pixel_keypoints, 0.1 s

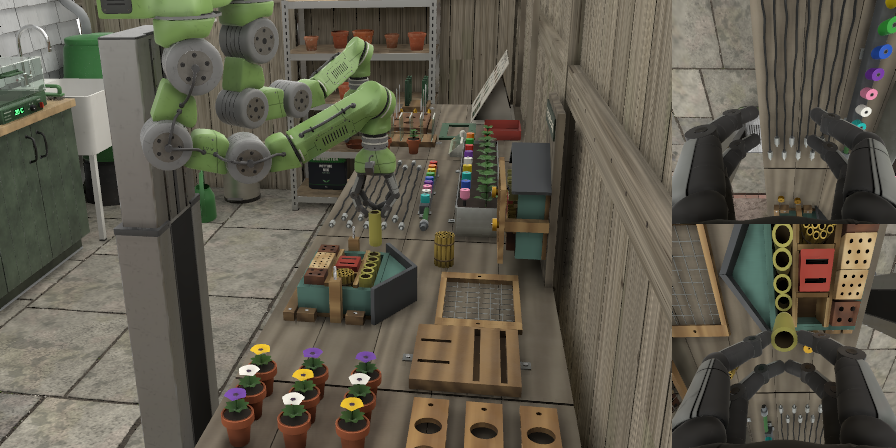R 93 -34 1753, 4 93 35, -98 -3 19, 24, tips 19 -19 146, 18 21 146, -18 7 142, -18 -6 142. L 72 -266 2304, 3 94 35, 98 4 -20, 56, tips 18 36 146, 18 -36 146, -18 -36 146, -18 36 146. Base. Camera 771, -3 -94 -35

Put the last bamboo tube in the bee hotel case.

R539404500545478501534477499t500511496i500482494m500498499r500503498 L522311500537369500509368500t500500500i500500500r500500500 B500500500
